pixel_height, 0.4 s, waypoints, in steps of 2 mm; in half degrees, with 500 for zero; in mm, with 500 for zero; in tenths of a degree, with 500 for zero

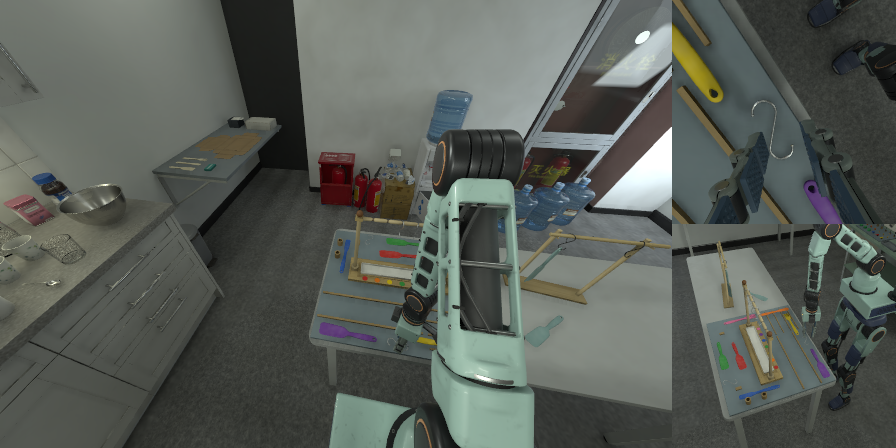R 211 780 285, -1 100 -2, -46 -2 -89, 34. Base. Camera 1599, 0 67 74, 100 0 0

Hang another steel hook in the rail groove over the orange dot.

R396344394500500500500 B500500500
